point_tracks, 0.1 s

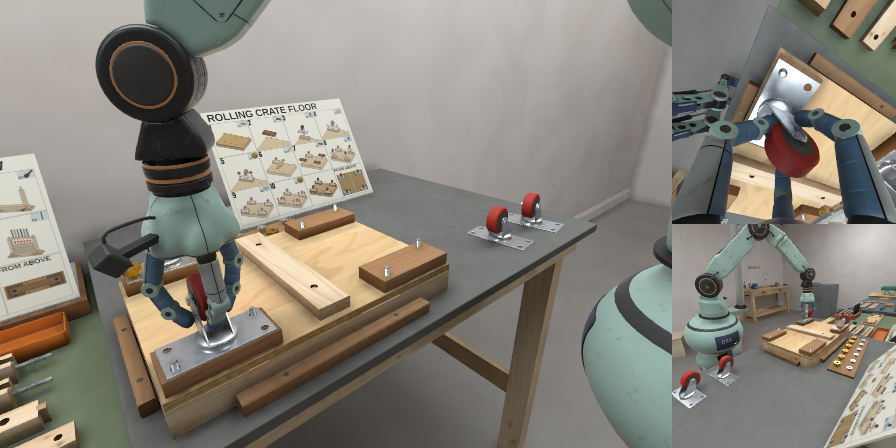R -144 100 425, 4 91 41, -59 -31 74, 27, tips 0 -17 145, 21 10 146, -22 10 147. Base. Camera 352, -5 -92 -39
0: (187.1, 213.7, 0.376)
1: (215.2, 321.8, 0.407)
2: (201.2, 301.7, 0.442)
3: (0.000, -0.017, 0.145)
4: (0.021, 0.010, 0.146)
5: (-0.022, 0.010, 0.147)
base: (0.000, 0.000, 0.000)

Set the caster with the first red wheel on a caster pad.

0: (187.2, 214.6, 0.376)
1: (216.3, 323.8, 0.406)
2: (200.6, 301.4, 0.445)
3: (0.000, -0.021, 0.145)
4: (0.024, 0.012, 0.146)
5: (-0.024, 0.012, 0.147)
